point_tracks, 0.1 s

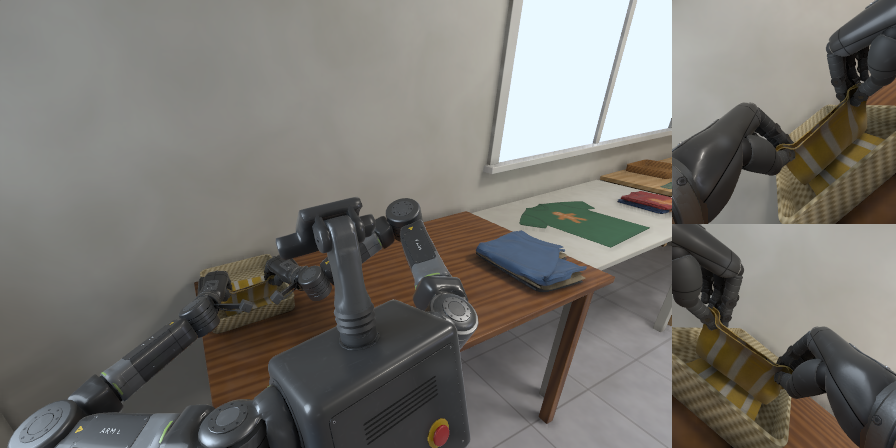R -203 171 1056, -42 49 76, -54 -81 22, 0, tips 15 41 123, 22 51 126, 3 48 125, -13 47 121, -28 49 110. L -320 197 1008, -4 40 91, 12 91 -40, 0, tips 16 -38 124, 21 -50 126, 5 -47 124, -13 -47 122, -27 -49 110. Base. Camera 701, -5 -91 -41
0: (280.8, 262.7, 0.964)
1: (270.7, 281.1, 1.053)
2: (267.5, 275.7, 1.058)
3: (0.015, 0.041, 0.123)
4: (0.022, 0.051, 0.126)
5: (0.003, 0.048, 0.125)
6: (-0.013, 0.047, 0.121)
7: (-0.028, 0.049, 0.110)
10: (215.3, 279.5, 0.898)
11: (226.5, 293.2, 1.004)
12: (226.6, 286.5, 1.012)
13: (0.016, -0.038, 0.124)
14: (0.021, -0.050, 0.126)
15: (0.005, -0.047, 0.124)
16: (-0.013, -0.047, 0.122)
17: (-0.027, -0.049, 0.110)
base: (0.000, 0.000, 0.000)

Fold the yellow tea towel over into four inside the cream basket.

0: (278.4, 253.8, 0.973)
1: (268.6, 272.8, 1.062)
2: (265.4, 267.3, 1.067)
3: (0.021, 0.080, 0.099)
4: (0.019, 0.027, 0.112)
5: (0.005, 0.035, 0.118)
10: (212.9, 270.3, 0.907)
11: (224.2, 284.8, 1.013)
12: (224.2, 278.2, 1.021)
13: (0.021, -0.080, 0.099)
14: (0.018, -0.024, 0.112)
15: (0.005, -0.037, 0.118)
